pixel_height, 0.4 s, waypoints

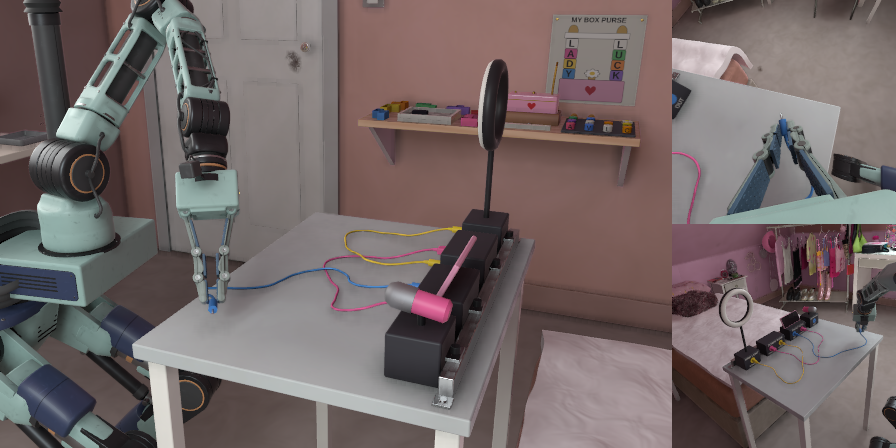R -189 426 921, 9 83 -56, -99 0 -15, 12. Base. Camera 488, 0 33 94, 100 0 0

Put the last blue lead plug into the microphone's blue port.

R267295067500449500488 B500500500
